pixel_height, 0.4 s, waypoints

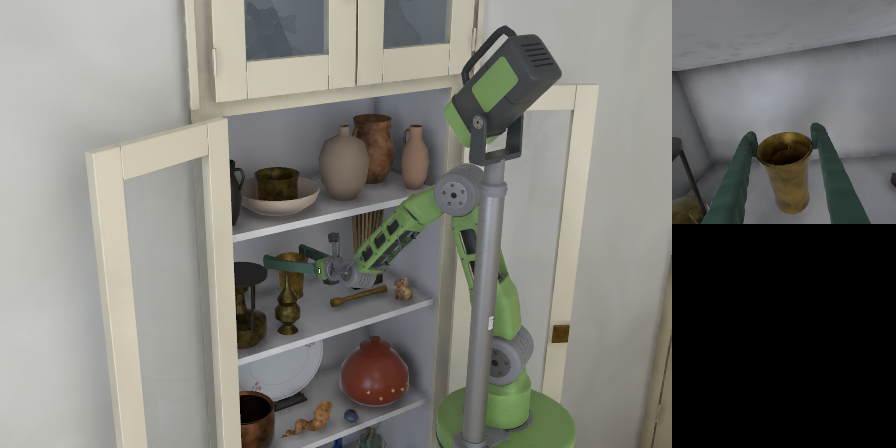R -140 897 2132, -63 17 76, 77 0 64, 107. Camera 1057, 0 35 94, 100 -1 0

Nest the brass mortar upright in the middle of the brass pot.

R311247231500503500491
